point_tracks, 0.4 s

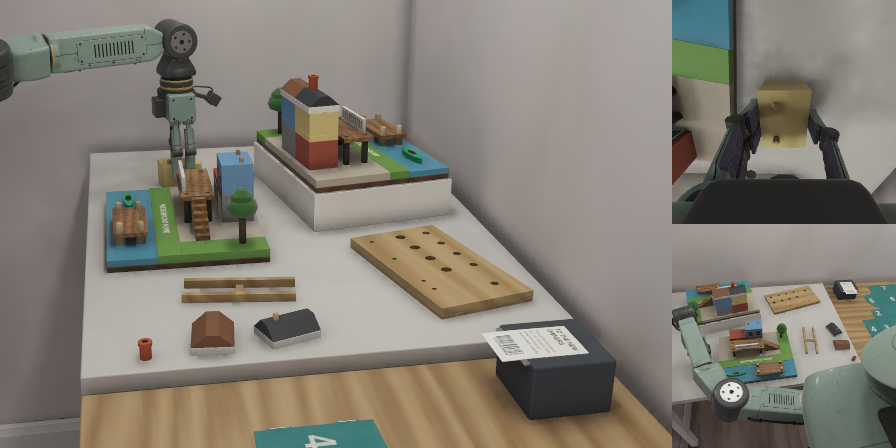R -307 -119 1982, -2 94 35, -38 -33 87, 55. Base. Camera 645, 2 -93 -36
0: (176.3, 103.2, 1.940)
1: (183.4, 168.2, 1.950)
2: (174.2, 157.5, 2.014)
base: (0.000, 0.000, 0.000)

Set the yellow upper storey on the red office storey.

0: (176.3, 98.4, 1.936)
1: (182.9, 162.8, 1.950)
2: (174.7, 153.7, 2.006)
